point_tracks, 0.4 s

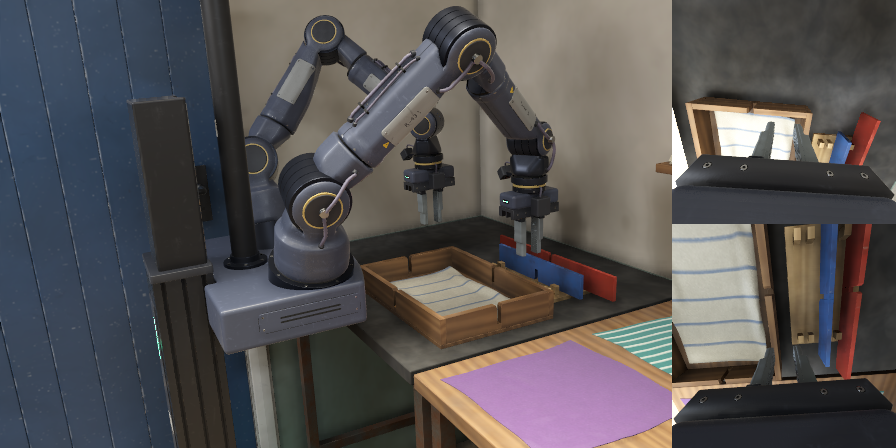R 393 49 1258, 7 96 26, 92 -17 35, 26. L 225 -15 1463, 9 96 26, 92 -18 35, 26. Base. Camera 523, -8 -96 -26
0: (528.0, 189.7, 1.227)
1: (518.3, 249.2, 1.250)
2: (536.7, 245.1, 1.266)
10: (427.6, 166.7, 1.431)
11: (438.3, 215.0, 1.471)
12: (421.4, 218.3, 1.455)
base: (0.000, 0.000, 0.000)

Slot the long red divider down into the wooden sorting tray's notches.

0: (537.3, 179.7, 1.309)
1: (527.1, 235.9, 1.332)
2: (545.9, 231.9, 1.350)
10: (400.2, 151.3, 1.486)
11: (411.6, 198.1, 1.526)
12: (393.4, 201.3, 1.508)
